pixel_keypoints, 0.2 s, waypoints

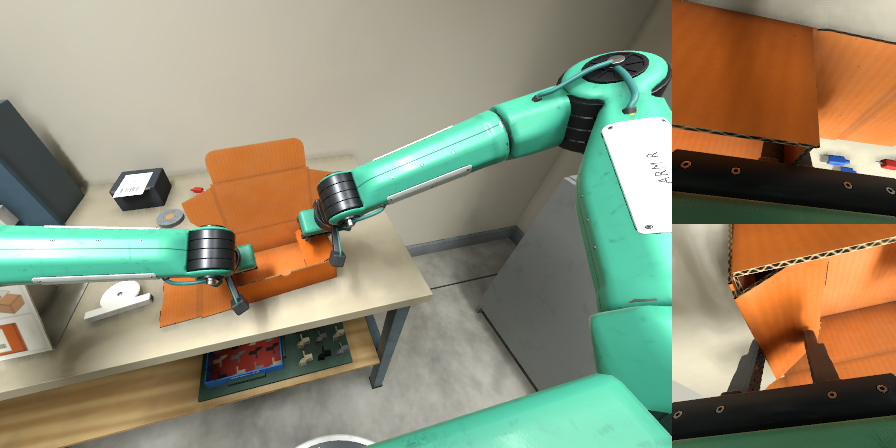R -45 23 642, -26 32 91, -92 19 -33, 41. L -236 108 626, -18 30 94, -94 23 -25, 3. Base. Camera 530, 0 -73 -69

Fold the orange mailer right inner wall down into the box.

R492489506491510503469517506 L390562519397573518404570515 B500500500
